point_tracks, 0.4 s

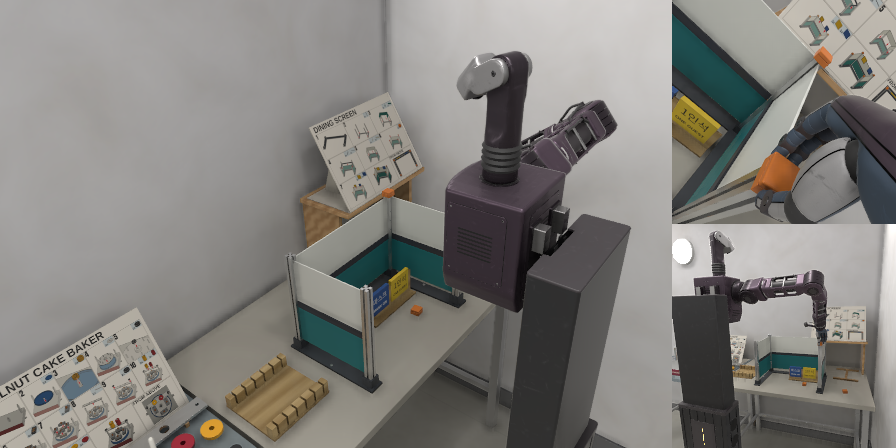R 372 -31 1664, 5 85 53, -76 -32 57, 24, tips 13 21 104, 18 57 105, 4 58 105, -11 52 102, -23 54 92. Base. Camera 1157, -7 -87 -50
0: (465.3, 175.8, 1.600)
1: (469.0, 214.7, 1.651)
2: (455.6, 210.1, 1.677)
3: (0.013, 0.021, 0.104)
4: (0.018, 0.057, 0.105)
5: (0.004, 0.058, 0.105)
6: (-0.011, 0.052, 0.102)
7: (-0.023, 0.054, 0.092)
base: (0.000, 0.000, 0.000)

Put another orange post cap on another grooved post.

0: (464.4, 176.6, 1.604)
1: (466.0, 214.7, 1.659)
2: (457.2, 211.7, 1.675)
3: (0.013, 0.035, 0.101)
4: (0.018, 0.048, 0.103)
5: (0.004, 0.053, 0.104)
